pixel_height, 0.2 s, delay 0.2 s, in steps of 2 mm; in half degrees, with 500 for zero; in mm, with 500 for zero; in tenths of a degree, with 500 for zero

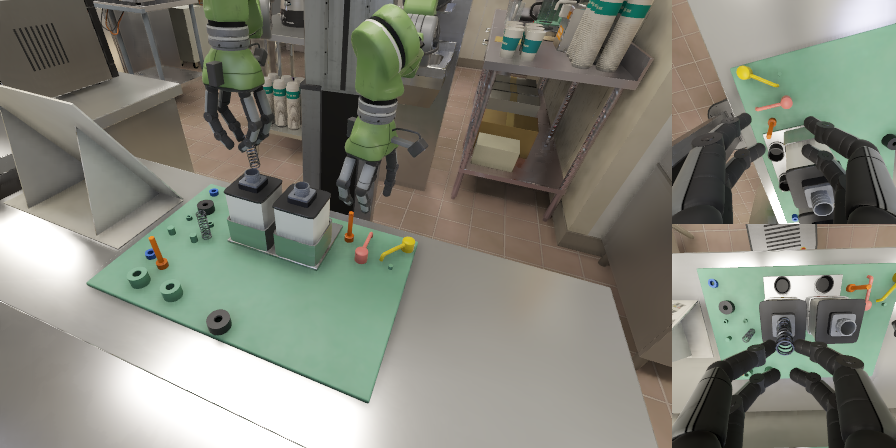R -158 279 559, -1 100 -5, 93 -1 -37, 17, tips 18 -15 147, 18 18 147, -18 14 145, -18 -12 146. L 71 359 514, 0 100 0, -60 0 -80, 59, tips 18 29 147, 18 -46 152, -18 -30 147, -18 30 146. Base. Camera 1353, 3 64 77, 100 -4 0

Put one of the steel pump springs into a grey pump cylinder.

R241147529500500500485t500505498i500492497m500496499r500504499 L365194497500500500499t500500499i500500500m500500500r500500500 B500500500
